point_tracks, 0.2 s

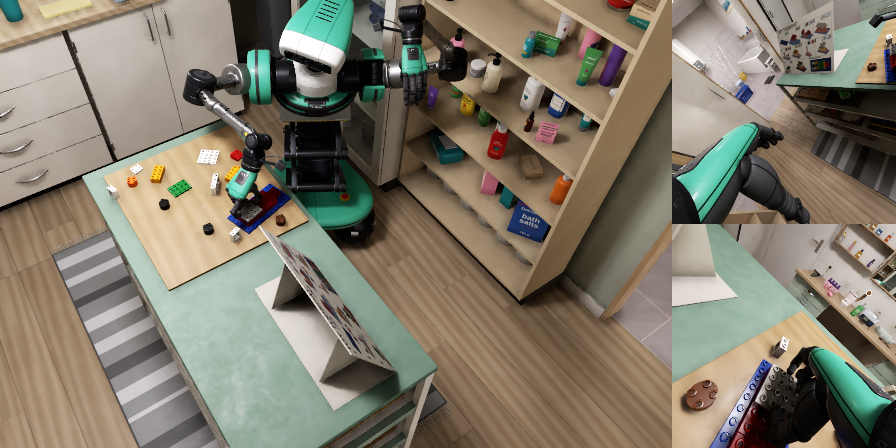R -271 -42 1790, 4 66 75, -62 60 -50, 36, tips 16 12 111, 15 82 112, 6 45 63, -11 43 56, -22 42 51. L 215 -414 1798, -1 64 77, -7 -77 63, 96, tips 15 12 123, 21 -106 124, 4 -106 125, -13 -107 122, -28 -104 102. Base. Camera 1412, 1 -63 -78
0: (240.6, 181.3, 1.701)
1: (253.3, 204.0, 1.804)
2: (240.6, 214.7, 1.776)
3: (0.016, 0.012, 0.111)
4: (0.015, 0.082, 0.112)
5: (0.006, 0.045, 0.063)
6: (-0.011, 0.043, 0.056)
7: (-0.022, 0.042, 0.051)
10: (408.6, 55.7, 1.705)
11: (401.7, 77.5, 1.835)
12: (407.2, 100.9, 1.761)
13: (0.015, 0.012, 0.123)
14: (0.021, -0.106, 0.124)
15: (0.004, -0.106, 0.125)
16: (-0.013, -0.107, 0.122)
17: (-0.028, -0.104, 0.102)
base: (0.000, 0.000, 0.000)

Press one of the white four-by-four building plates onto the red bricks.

0: (240.4, 180.4, 1.696)
1: (253.2, 203.0, 1.800)
2: (240.3, 213.8, 1.772)
3: (0.016, 0.011, 0.113)
4: (0.015, 0.083, 0.114)
6: (-0.011, 0.044, 0.056)
7: (-0.021, 0.042, 0.050)
10: (408.5, 55.9, 1.704)
11: (401.6, 77.6, 1.834)
12: (407.1, 101.1, 1.761)
